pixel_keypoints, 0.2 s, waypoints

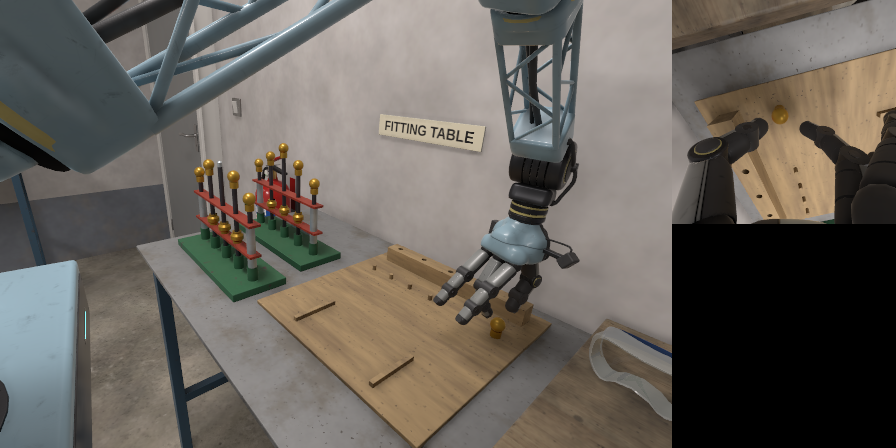R 319 156 697, -10 94 34, -91 5 -40, 42, tips 0 -34 176, 30 125 157, 0 32 178, -30 125 157. Camera 466, 4 -93 -36

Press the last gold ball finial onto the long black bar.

R681537499677616502651625499t500499500i500499501m500501500r500500500
